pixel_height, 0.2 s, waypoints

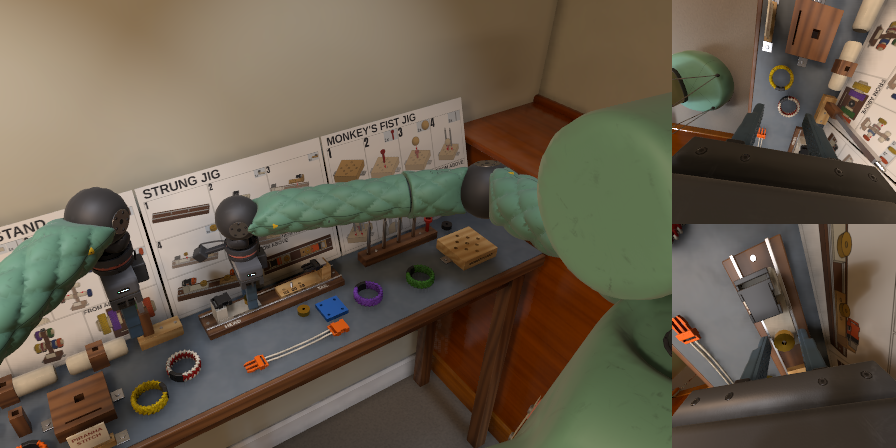R -201 826 884, 0 100 0, -40 0 92, 38. L -356 668 665, 0 100 0, -51 0 86, 54. Camera 871, -1 58 81, 100 2 0

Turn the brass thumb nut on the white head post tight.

R248295045500500500503 L130318202
